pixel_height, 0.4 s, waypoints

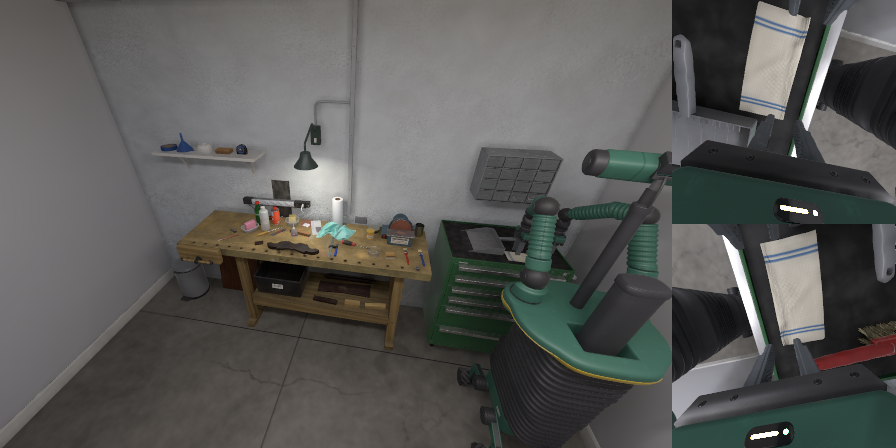R 1220 981 1254, 0 100 0, 18 0 98, 34. L 1064 981 1281, 0 100 1, -18 1 -98, 34. Base. Camera 1163, 0 53 85, 100 0 0

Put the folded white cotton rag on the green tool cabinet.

R550246238500501500500 L520243238499500500500 B500500500
